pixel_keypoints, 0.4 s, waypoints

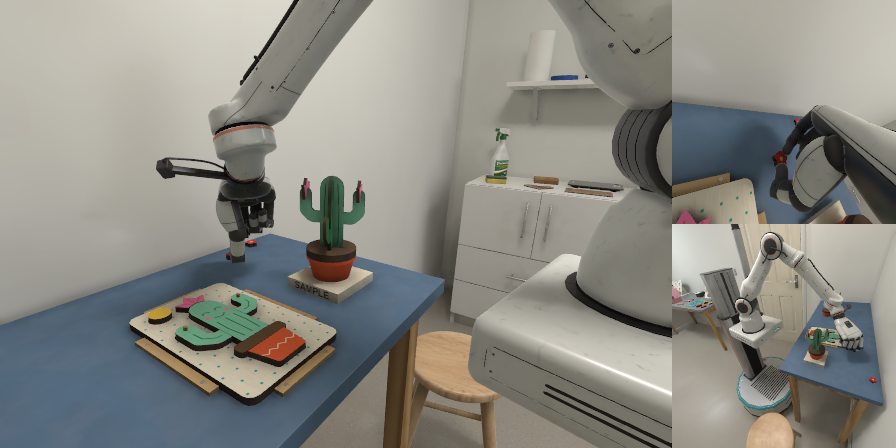R -197 64 733, -3 94 34, -26 -34 91, 8, tips 25 44 154, 25 85 157, 9 62 95, -14 59 84, -31 58 77. Base. Camera 319, 2 -96 -28

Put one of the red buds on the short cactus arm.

R396477363401579373400571365t500503499i501496499m500500499r500501498l501500499 B500500500
